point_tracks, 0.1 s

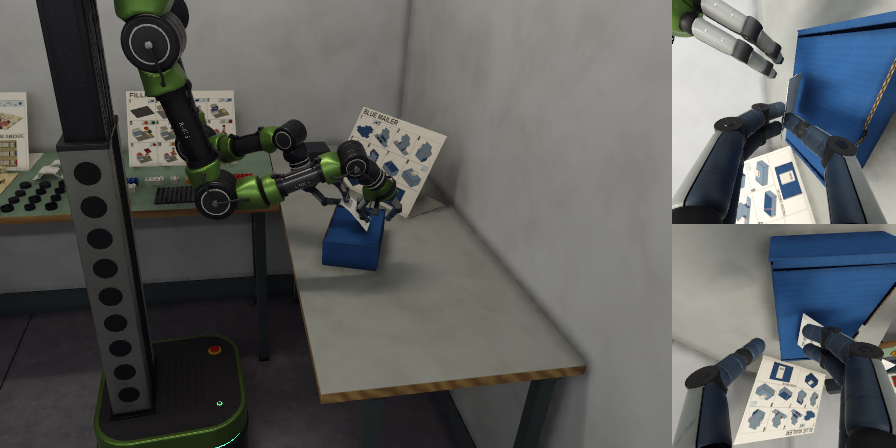R 117 -23 1498, 2 58 81, -99 -8 8, 40, tips 0 -29 145, 12 28 147, -12 28 146. L 21 -72 1547, 83 55 11, -53 71 47, 0, tips 0 6 145, 12 -6 147, -12 -7 146. Base. Camera 1613, 4 -89 -46
0: (379.0, 187.4, 1.400)
1: (387.8, 215.7, 1.495)
2: (366.3, 214.0, 1.500)
3: (0.000, -0.029, 0.145)
4: (0.012, 0.028, 0.147)
5: (-0.012, 0.028, 0.146)
10: (307.4, 174.6, 1.534)
11: (340.5, 200.5, 1.551)
12: (344.2, 195.4, 1.542)
13: (0.000, 0.006, 0.145)
14: (0.012, -0.006, 0.147)
15: (-0.012, -0.007, 0.146)
base: (0.000, 0.000, 0.000)

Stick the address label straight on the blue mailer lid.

0: (379.1, 187.4, 1.404)
1: (387.9, 215.6, 1.499)
2: (366.4, 213.9, 1.504)
4: (0.012, 0.027, 0.147)
10: (306.9, 178.5, 1.538)
11: (340.1, 203.9, 1.557)
12: (343.8, 198.8, 1.547)
13: (0.000, 0.000, 0.142)
14: (0.012, 0.002, 0.144)
15: (-0.012, -0.001, 0.143)
